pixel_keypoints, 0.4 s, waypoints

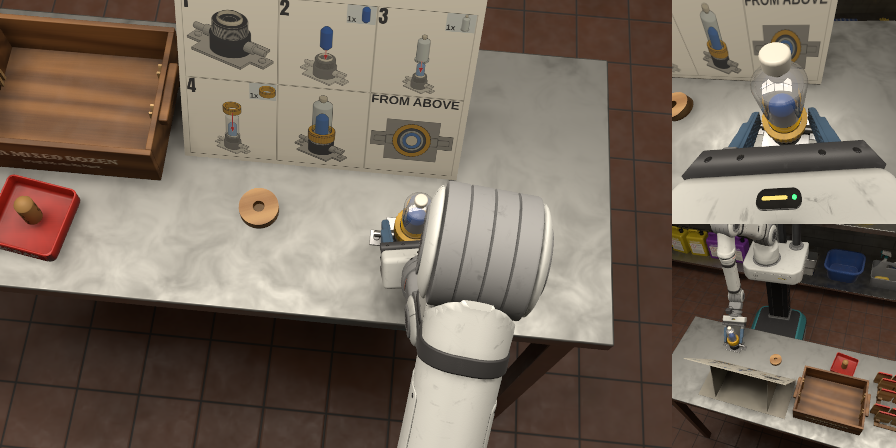R 111 5 1224, -5 -49 87, 100 -6 2, 68. Camera 1192, 0 -37 -93

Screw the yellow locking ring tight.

R628547507553529491598475507
